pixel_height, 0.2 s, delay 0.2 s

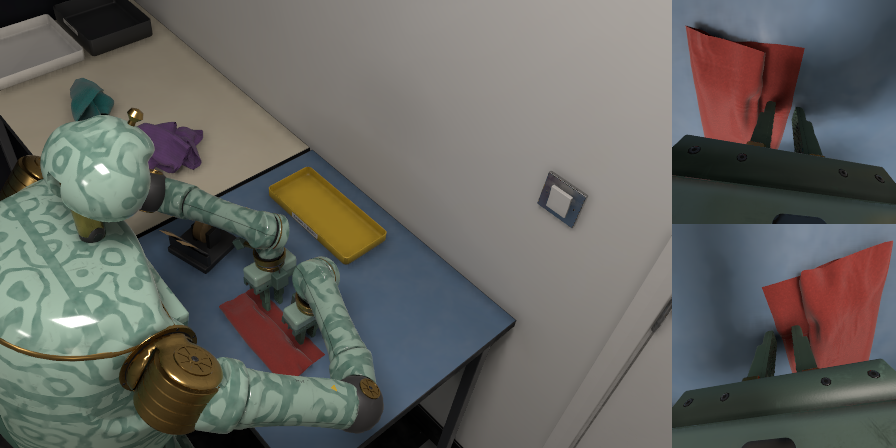R 1 1266 849, -8 100 4, -77 -4 -63, 21. L -76 1266 935, 4 99 -12, 77 5 64, 23. Base. Camera 1282, 4 73 68, 100 -5 0

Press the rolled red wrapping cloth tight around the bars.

R304335010 L271302011 B500500500
